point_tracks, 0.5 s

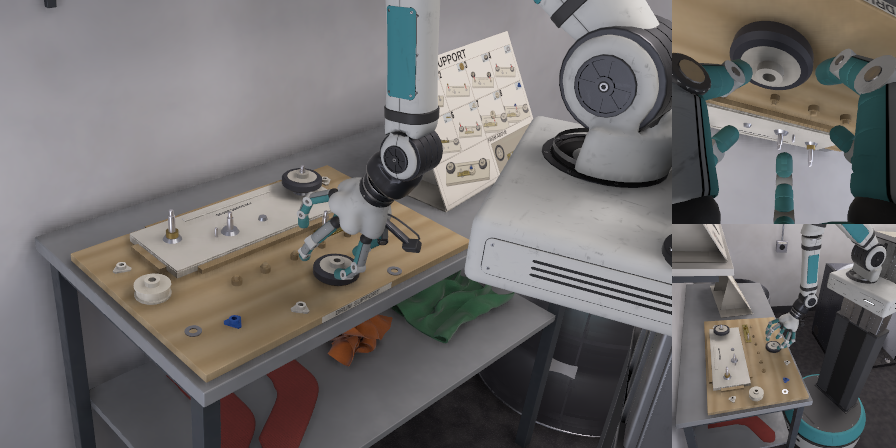R -10 31 1276, -46 53 71, -88 -23 -41, 91, tips 0 -54 147, 51 -17 146, 32 43 146, -31 43 147, -51 -17 146. Base. Camera 748, 7 -86 -50
0: (364.8, 202.0, 1.191)
1: (358.4, 249.3, 1.299)
2: (298.6, 234.6, 1.254)
3: (0.000, -0.054, 0.147)
4: (0.051, -0.017, 0.146)
5: (0.032, 0.043, 0.146)
6: (-0.031, 0.043, 0.147)
7: (-0.051, -0.017, 0.146)
base: (0.000, 0.000, 0.000)

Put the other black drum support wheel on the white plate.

0: (358.6, 198.5, 1.206)
1: (361.0, 251.7, 1.305)
2: (299.0, 240.9, 1.267)
3: (0.000, -0.053, 0.147)
7: (-0.051, -0.016, 0.146)
